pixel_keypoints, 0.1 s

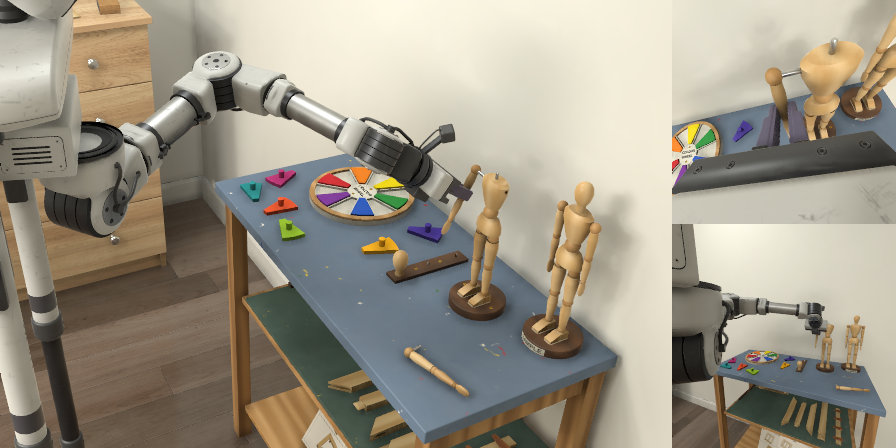R 231 -60 1550, 71 28 65, 47 50 -73, 12. Base. Camera 993, 4 -85 -53

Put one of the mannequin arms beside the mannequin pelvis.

R584421498623448495629455501
